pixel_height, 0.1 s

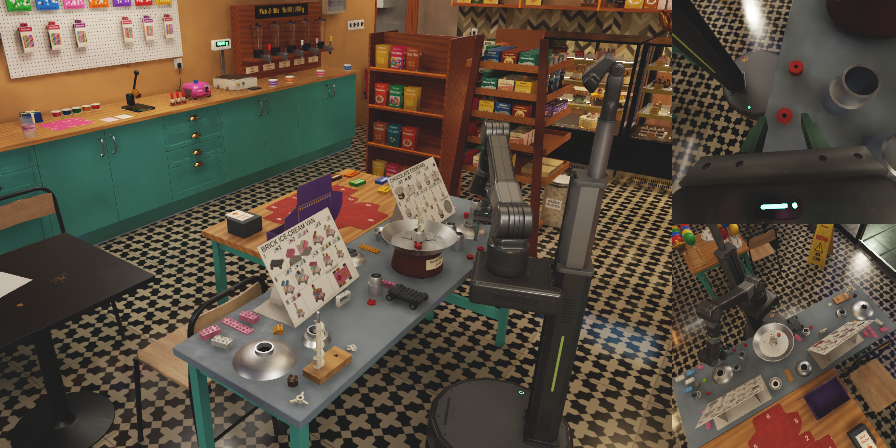R 635 1043 2182, -23 79 -57, -93 0 38, 48. Base. Camera 1093, 0 41 91, 100 0 0

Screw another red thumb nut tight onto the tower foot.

R480244028501500500500 B500500500
